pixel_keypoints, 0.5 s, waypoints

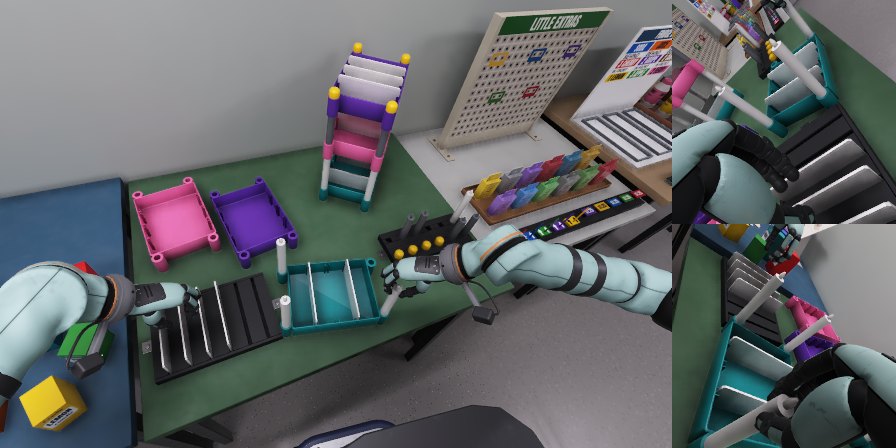R 117 124 598, -18 58 79, -94 -34 3, 7, tips 18 32 102, 19 54 105, 4 49 101. L -266 158 541, -11 61 79, -79 43 -44, 22, tips 12 -22 105, 18 -56 105, 4 -57 105. Base. Camera 1437, 11 -61 -79

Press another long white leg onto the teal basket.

R586550502566600501556594501t499502499i500500500m500499500 L319588502332646504354628500t500500500i500500500m500500500 B500500500
